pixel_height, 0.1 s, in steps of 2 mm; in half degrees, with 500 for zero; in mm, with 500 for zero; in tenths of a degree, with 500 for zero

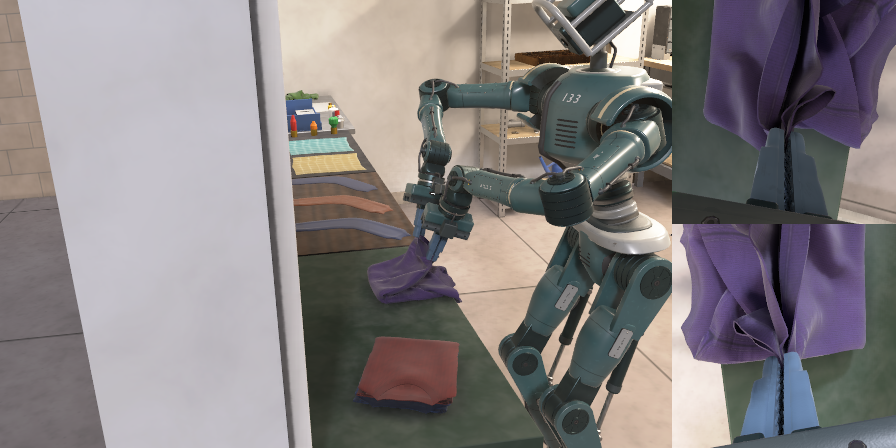R 181 640 1675, -26 93 -26, -91 -32 -25, 3. L 196 639 1523, -33 93 19, 94 33 2, 3. Base. Camera 1555, -2 34 94, 100 5 0

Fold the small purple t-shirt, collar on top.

R423237450502493506497 L437259451495508505497 B500500500
